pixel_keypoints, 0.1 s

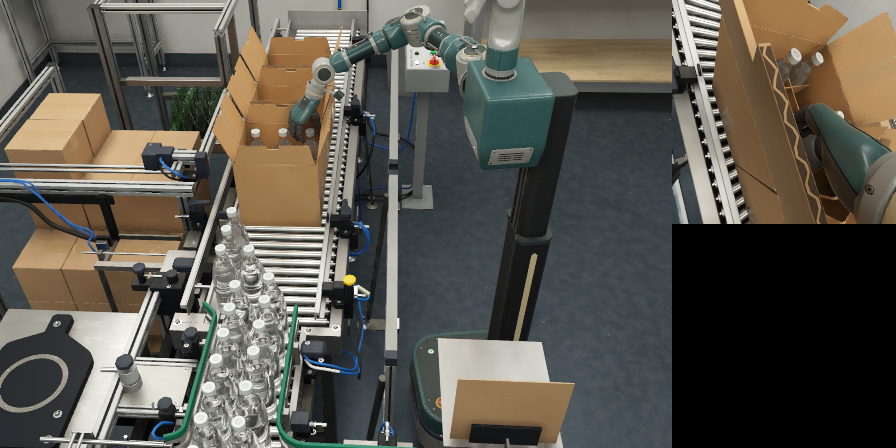R -89 -292 2211, 12 62 77, -79 54 -31, 37, tips 15 21 124, 21 73 125, 4 72 125, -13 73 122, -28 75 109. Base. Camera 1436, -3 -76 -65

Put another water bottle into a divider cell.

R466317494477353493466364495t500500500i500500500m500500500r500500500l500499500 B500500500
